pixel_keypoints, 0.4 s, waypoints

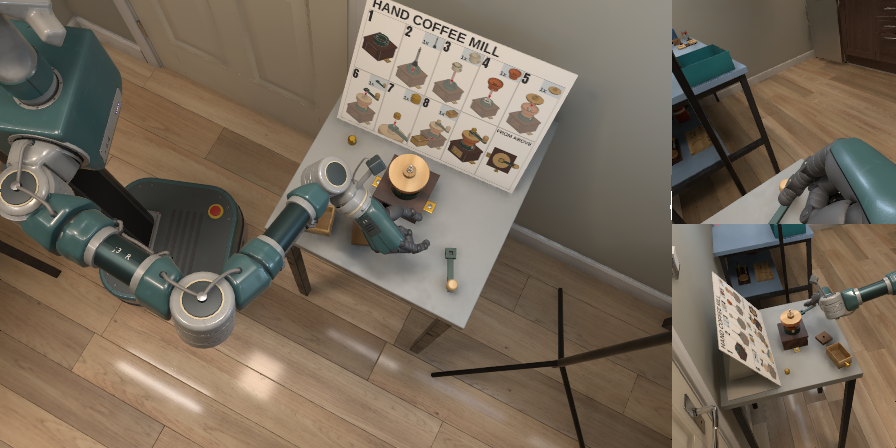R 162 12 1201, 75 1 66, 24 93 -28, 23, tips 15 20 125, 15 73 125, 7 43 74, -10 40 66, -21 39 60. Base. Camera 1283, -2 -29 -96

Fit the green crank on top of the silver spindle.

R564589545603573541607608540t500500500i500500500m500500500l500500500 B500500500
